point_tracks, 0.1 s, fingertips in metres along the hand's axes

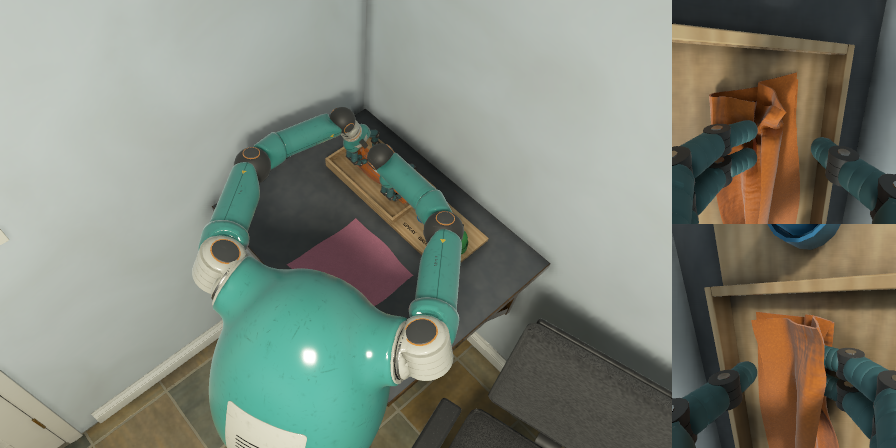R 199 -112 1872, 34 27 90, -69 72 5, 40, tips 0 -29 145, 12 28 146, -12 28 146. L 98 -222 1939, 34 27 90, 69 -72 -5, 40, tips 0 29 145, 12 -28 147, -12 -28 146. Base. Camera 1550, -2 -55 -83
0: (391.3, 171.2, 1.764)
1: (409.0, 177.9, 1.870)
2: (394.9, 192.5, 1.873)
3 thumb: (0.000, -0.029, 0.145)
4 index: (0.012, 0.028, 0.146)
5 middle: (-0.012, 0.028, 0.146)
10: (354.6, 135.5, 1.831)
11: (373.6, 143.6, 1.937)
12: (360.1, 157.8, 1.940)
13 thumb: (0.000, 0.029, 0.145)
14 index: (0.012, -0.028, 0.147)
15 middle: (-0.012, -0.028, 0.146)
base: (0.000, 0.000, 0.000)

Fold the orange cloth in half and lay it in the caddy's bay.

0: (391.7, 171.4, 1.768)
1: (409.6, 177.8, 1.875)
2: (395.5, 192.5, 1.878)
3 thumb: (0.000, -0.030, 0.145)
5 middle: (-0.012, 0.029, 0.147)
10: (355.0, 137.7, 1.840)
11: (374.0, 145.6, 1.947)
12: (360.4, 160.0, 1.950)
13 thumb: (0.000, 0.030, 0.145)
14 index: (0.012, -0.027, 0.146)
